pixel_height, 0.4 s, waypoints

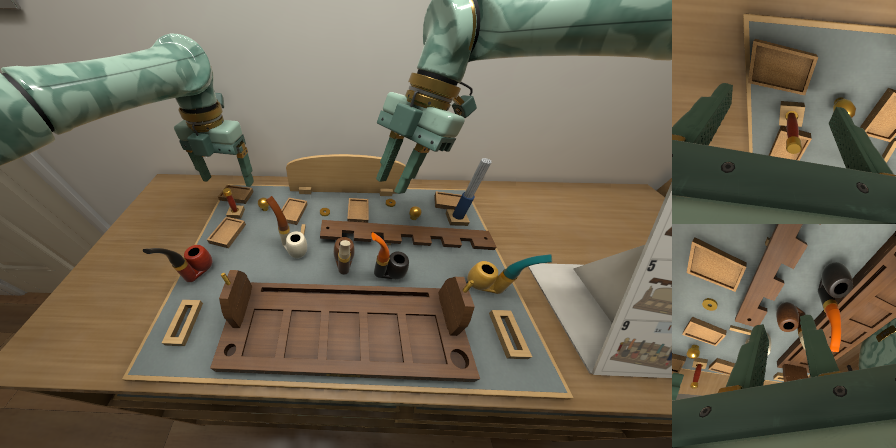R 96 254 337, -27 94 -22, 62 -1 -78, 32. L -241 329 446, 0 100 -2, 98 -1 -18, 92. Base. Camera 412, 0 73 68, 100 0 0

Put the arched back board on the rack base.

R375161159497532507500 L229179061503501500500 B500500500
